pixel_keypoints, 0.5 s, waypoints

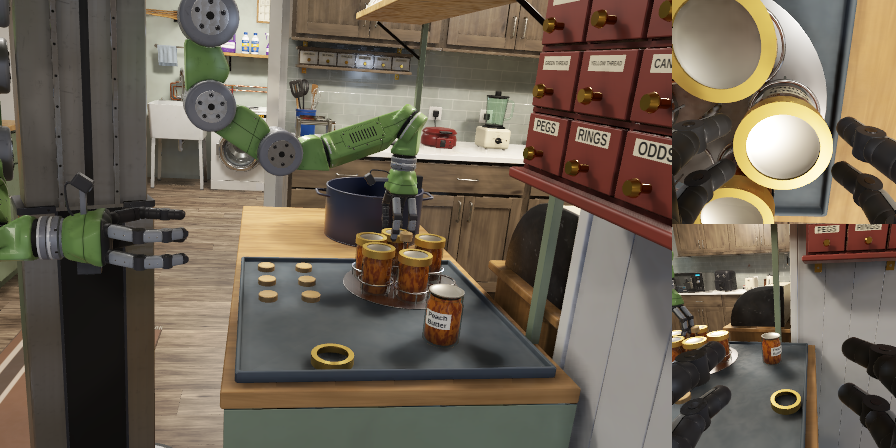R -230 17 816, 96 -1 28, 27 28 -92, 81, tips 18 -48 146, 18 48 146, -18 48 146, -18 -49 147. L 146 14 1360, -7 96 27, -15 -28 95, 72, tips 18 44 146, 18 -44 147, -18 -44 147, -18 45 147. Base. Camera 485, 7 -96 -27

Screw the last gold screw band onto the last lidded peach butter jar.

R252518500341502498342531503t500500500i500501500m500501500r500500500 L559410438554480439555495439t500500500i500500500m500500500r500500500 B500500500
